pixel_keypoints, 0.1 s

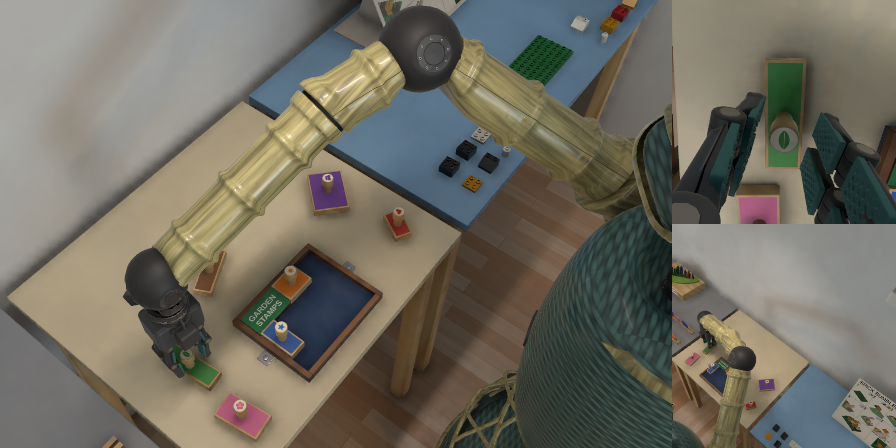R -248 210 1202, 0 58 81, 73 -55 40, 40. Camera 1170, 0 -58 -81

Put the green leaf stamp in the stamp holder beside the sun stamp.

R338642509337708510364679507
